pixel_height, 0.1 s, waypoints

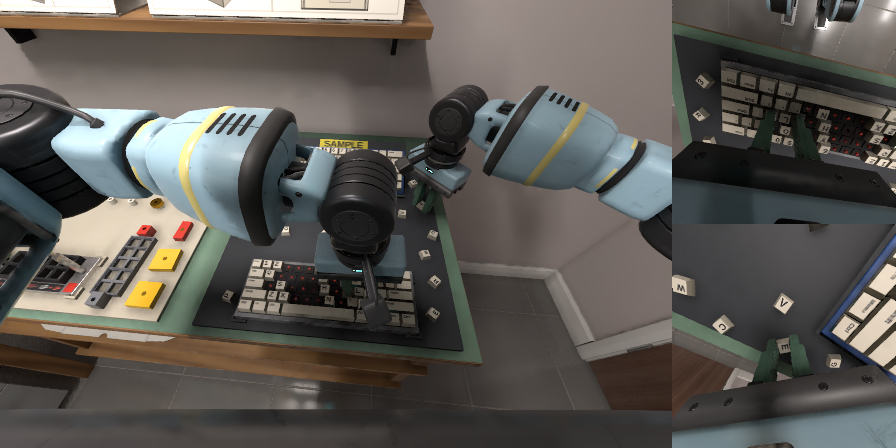R 195 406 382, 0 100 -1, -61 1 80, 17. L 39 378 168, 7 100 0, -99 7 10, 25. Base. Head 0 51. Camera 429, 0 78 62, 100 0 0

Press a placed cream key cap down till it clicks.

R414197060501512499496 L347274059500519504500 B500500500 E503500
